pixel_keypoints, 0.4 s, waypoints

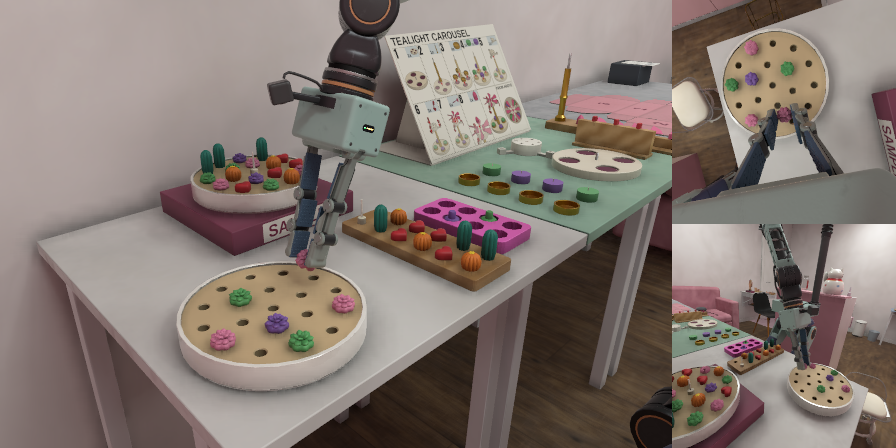R -34 26 650, -25 95 17, -67 -29 68, 25. Camera 377, -2 -91 -41

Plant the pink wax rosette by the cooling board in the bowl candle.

R490407544453543498433527492
